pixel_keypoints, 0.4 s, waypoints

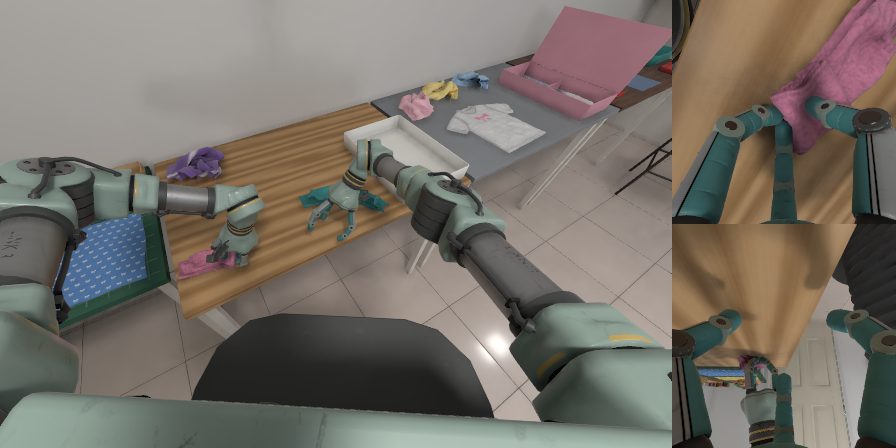R -30 7 742, -48 76 45, 13 56 -81, 89, tips 0 -53 147, 46 26 146, -46 26 147. L -285 95 722, -35 59 73, -94 -19 -29, 18, tips 0 31 147, 8 -5 147, -9 -5 147. Base. Head 3 52. Camera 1424, 0 -62 -79

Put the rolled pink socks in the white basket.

R509453500487486504491520495t500500500i500501500m500501500 L404514505393546500403549499t500491500i500500500m500500500 B500500500
